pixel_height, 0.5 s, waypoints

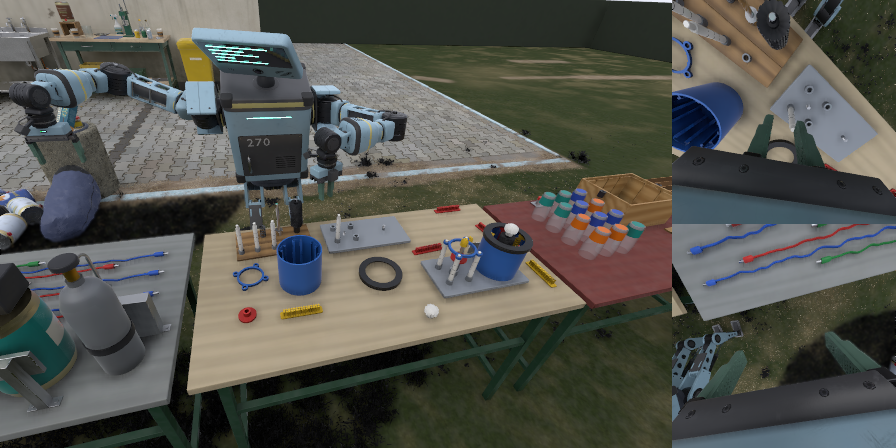R -915 504 997, 0 100 0, -97 0 -23, 110. L -11 599 988, -1 100 0, 74 0 67, 30. Base. Camera 833, 3 59 80, 100 -4 0

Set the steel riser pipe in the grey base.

R062159329 L278194200500500500500 B500500500
